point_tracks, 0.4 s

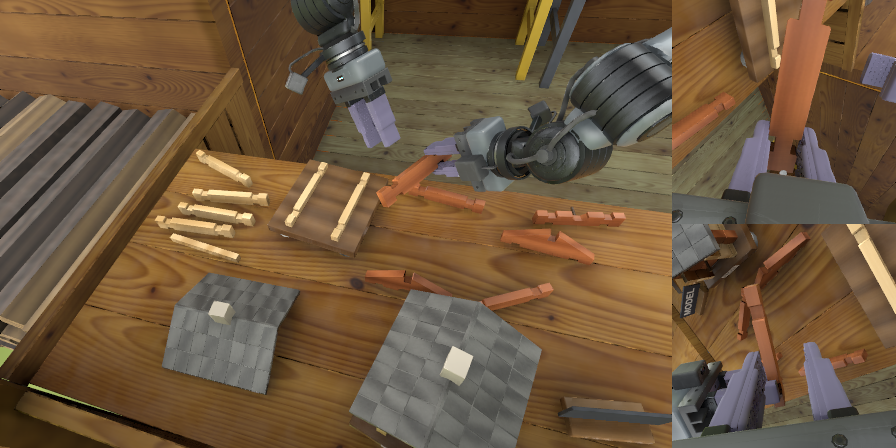R 72 -139 586, 43 81 39, -49 -15 86, 36. L 171 -110 610, -48 -12 87, -46 -81 -36, 27. Camera 621, -9 -59 -80
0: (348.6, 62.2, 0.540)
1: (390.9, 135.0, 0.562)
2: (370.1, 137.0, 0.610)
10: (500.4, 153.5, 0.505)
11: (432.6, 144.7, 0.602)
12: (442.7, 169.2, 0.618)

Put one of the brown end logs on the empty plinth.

0: (368.2, 61.8, 0.531)
1: (412.0, 134.7, 0.552)
2: (389.1, 137.6, 0.600)
10: (501.4, 150.3, 0.505)
11: (435.4, 148.8, 0.605)
12: (439.6, 159.3, 0.612)
